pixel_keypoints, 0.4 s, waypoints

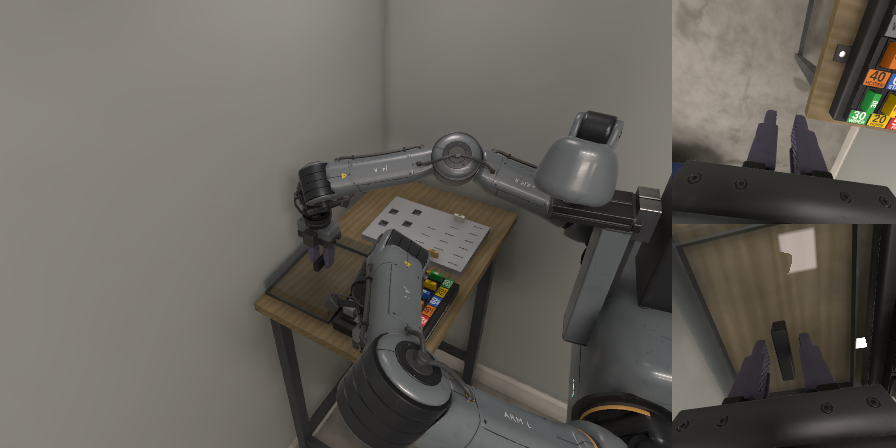R -35 88 1276, 6 77 64, 83 31 -46, 34. L 82 261 976, 7 77 63, 57 -55 61, 19. Base. Camera 948, -7 -77 -64

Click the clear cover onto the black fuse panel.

R481496500482549494488553506 L540640500 B500500500
